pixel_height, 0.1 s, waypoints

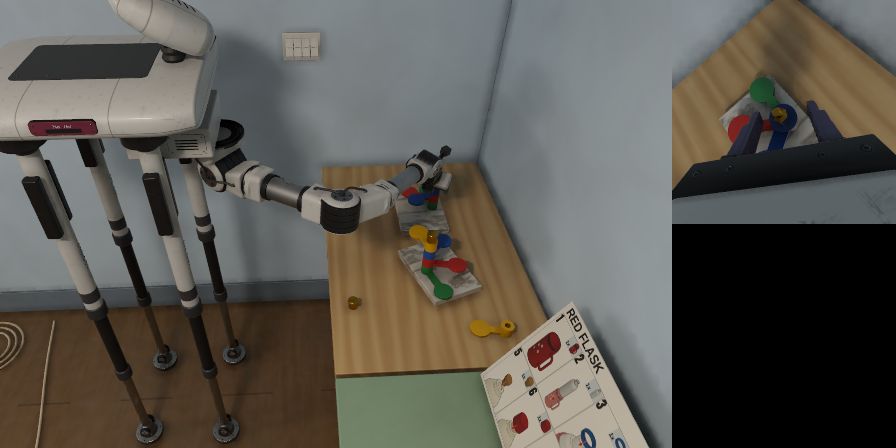R 321 1018 1357, 28 78 56, 89 0 -45, 62. Base. Camera 1124, 0 65 76, 100 0 0

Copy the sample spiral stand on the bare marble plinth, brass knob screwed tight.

R434184146500499500500 B500500500
